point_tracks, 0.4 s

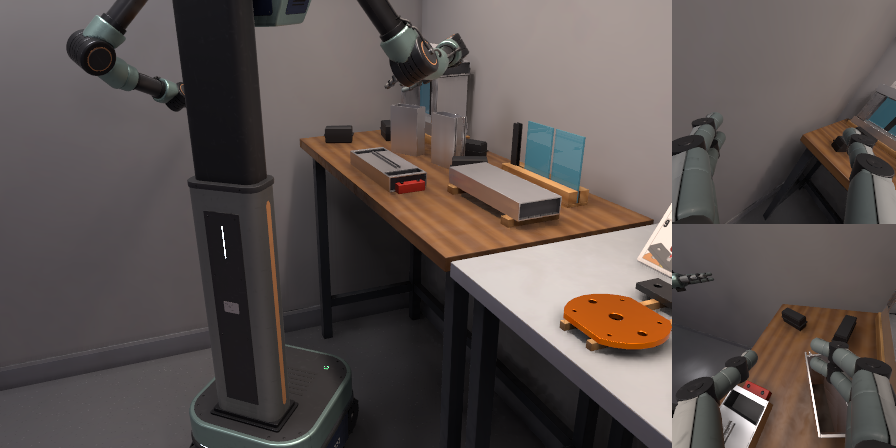R 198 -447 1854, -63 28 72, 72 -14 68, 58, tips 0 -38 146, 12 37 147, -12 37 147. L -387 -431 1973, 41 -17 89, 88 -17 -44, 126, tips 0 75 145, 12 -74 147, -12 -74 147. Base. Camera 1386, -4 -93 -37
0: (423.9, 66.8, 1.767)
1: (388.3, 84.2, 1.827)
2: (403.9, 84.8, 1.880)
3: (0.000, -0.038, 0.146)
4: (0.012, 0.037, 0.147)
5: (-0.012, 0.037, 0.147)
10: (200.8, 96.8, 1.866)
11: (239.7, 91.9, 1.941)
12: (206.0, 103.1, 2.006)
13: (0.000, 0.075, 0.145)
14: (0.012, -0.074, 0.147)
15: (-0.012, -0.074, 0.147)
base: (0.000, 0.000, 0.000)

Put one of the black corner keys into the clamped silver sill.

0: (423.7, 66.7, 1.766)
1: (388.2, 84.1, 1.826)
2: (403.8, 84.7, 1.879)
10: (200.7, 96.8, 1.865)
11: (239.6, 91.8, 1.940)
12: (205.8, 103.1, 2.005)
base: (0.021, 0.013, 0.196)
